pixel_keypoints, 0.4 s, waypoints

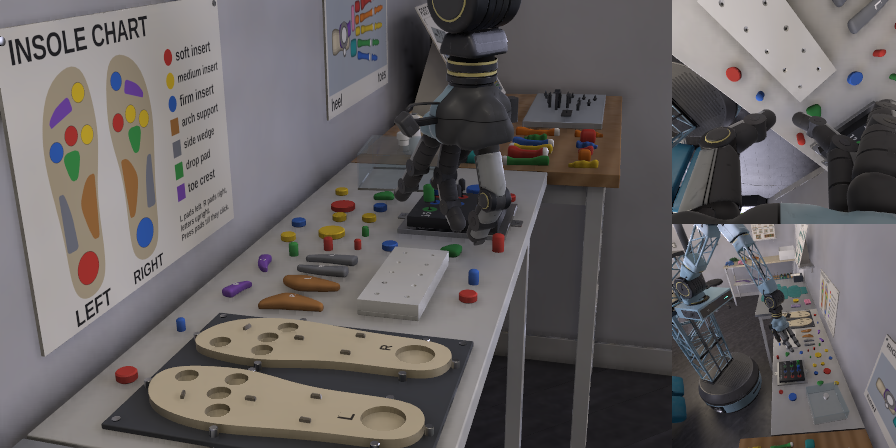R 166 -5 1053, 3 93 35, -40 -31 86, 22, tips 0 -23 176, 30 118 162, 0 22 178, -30 124 157. Base. Camera 1210, -3 -95 -32

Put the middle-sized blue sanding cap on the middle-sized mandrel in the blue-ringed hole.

R639389468645538470630524467t500500500i500507494m500500499r500500500 B500500500
